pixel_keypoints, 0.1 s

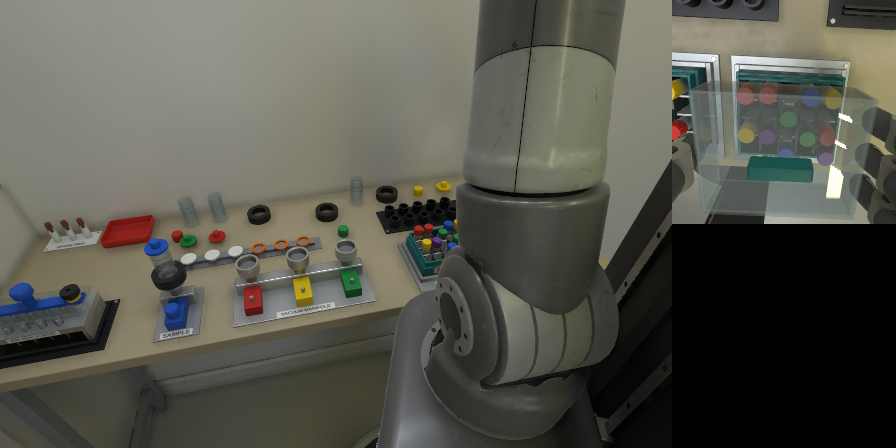R 377 -49 729, 2 78 62, 98 -14 14, 118, tips 0 -74 176, 30 68 178, 0 68 178, -30 68 178. Base. Camera 554, -4 -78 -62

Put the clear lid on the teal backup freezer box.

R707388513661476514716462510t500514501i500492501m500493501r500491501 B500500500
